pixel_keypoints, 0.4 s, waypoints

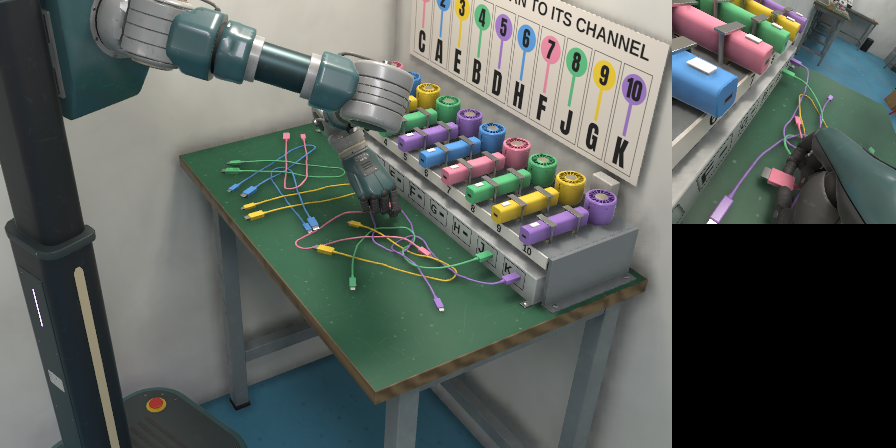R 100 -24 1615, 21 73 65, 47 51 -72, 3, tips 16 34 105, 18 60 108, 7 45 62, -10 44 55, -22 42 50. Base. Camera 892, 0 -83 -55

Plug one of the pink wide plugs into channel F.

R540410501549476500554483503t502508497i502491495m500500501r500499500l501499501
